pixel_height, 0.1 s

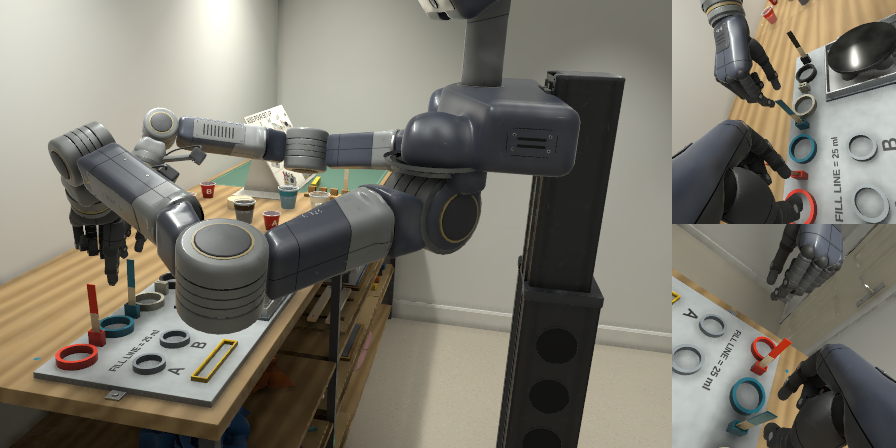R -360 390 1086, -3 100 -6, -33 -7 -94, 15, tips 15 26 124, 15 67 125, 6 44 74, -10 40 66, -21 39 60. L -331 367 909, 0 100 0, 27 0 -96, 10, tips 15 -29 124, 15 -64 126, 7 -44 74, -10 -40 66, -22 -39 60. Base. Camera 538, 1 29 96, 100 -4 0

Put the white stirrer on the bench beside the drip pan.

R145231168502491499501t500500500i500500500m500500500r500500500l500500500 L112271171t500500500i500500500m500500500r500500500l500500500 B500500500
